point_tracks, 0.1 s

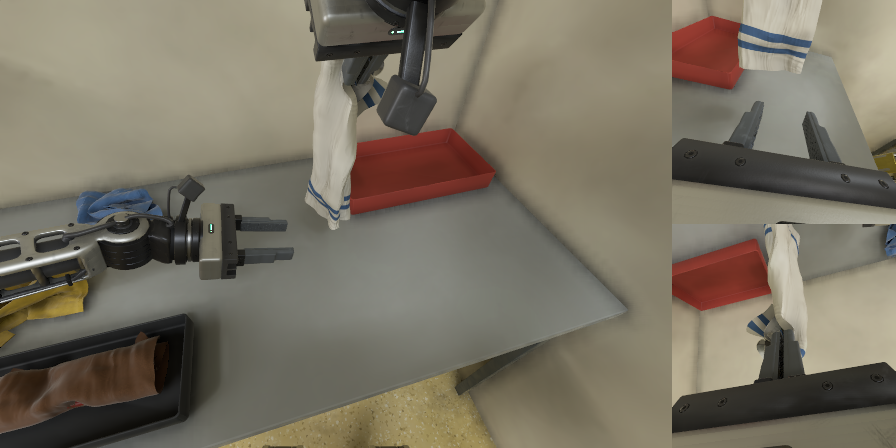R 21 -158 295, -18 -5 98, -97 19 -17, 3. L -87 25 466, 91 1 41, 28 72 -63, 50. Base. Head 0 49. Camera 486, 0 -66 -75
0: (403.2, -24.2, 0.177)
1: (365.7, 68.0, 0.297)
2: (344.7, 70.3, 0.293)
10: (199.7, 238.8, 0.416)
11: (284.9, 255.1, 0.444)
12: (278.1, 222.7, 0.488)
base: (0.000, 0.000, 0.000)
head: (-0.001, 0.850)

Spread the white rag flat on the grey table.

0: (403.5, -24.5, 0.177)
1: (366.1, 67.8, 0.296)
2: (344.5, 70.2, 0.293)
10: (200.9, 243.3, 0.402)
11: (289.0, 255.6, 0.438)
12: (278.2, 223.6, 0.481)
head: (-0.001, 0.853)
